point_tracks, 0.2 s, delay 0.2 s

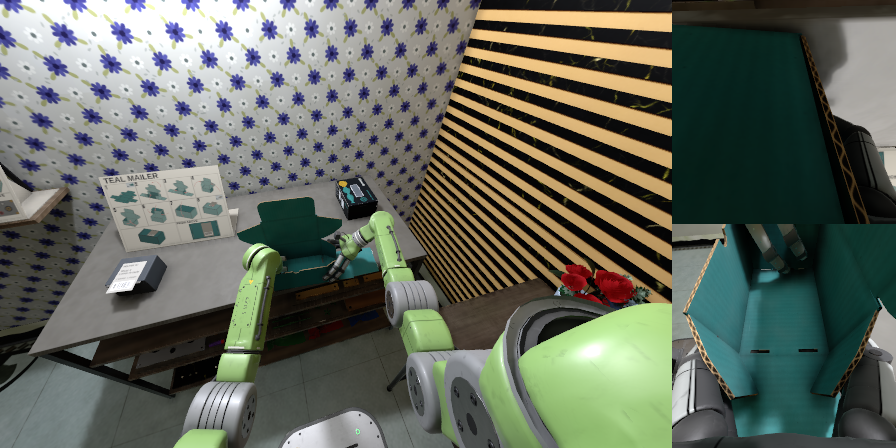R -38 144 840, -75 56 35, -19 -69 70, 126, tips 18 -72 147, 18 71 147, -18 65 149, -18 -66 149. L -239 160 827, -18 25 95, -97 13 -22, 40, tips 19 25 147, 18 -30 148, -18 -25 146, -18 25 147. Base. Camera 1523, 0 -71 -70
0: (349.6, 244.4, 0.799)
1: (328.2, 278.1, 0.789)
2: (321.9, 246.5, 0.892)
3: (0.018, -0.072, 0.147)
4: (0.018, 0.071, 0.147)
5: (-0.018, 0.065, 0.149)
6: (-0.018, -0.066, 0.149)
10: (266.5, 264.0, 0.713)
11: (261.8, 267.8, 0.820)
12: (278.4, 265.0, 0.833)
13: (0.019, 0.025, 0.147)
14: (0.018, -0.030, 0.148)
15: (-0.018, -0.025, 0.146)
16: (-0.018, 0.025, 0.147)
base: (0.000, 0.000, 0.000)

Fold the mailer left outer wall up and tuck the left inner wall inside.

0: (349.4, 244.3, 0.800)
1: (327.6, 276.1, 0.796)
2: (322.1, 247.7, 0.888)
3: (0.019, -0.063, 0.150)
4: (0.018, 0.054, 0.152)
5: (-0.018, 0.056, 0.151)
6: (-0.018, -0.057, 0.151)
10: (260.5, 263.2, 0.708)
11: (259.2, 264.9, 0.822)
12: (277.5, 261.7, 0.829)
13: (0.019, 0.024, 0.147)
14: (0.018, -0.043, 0.147)
16: (-0.018, 0.024, 0.147)
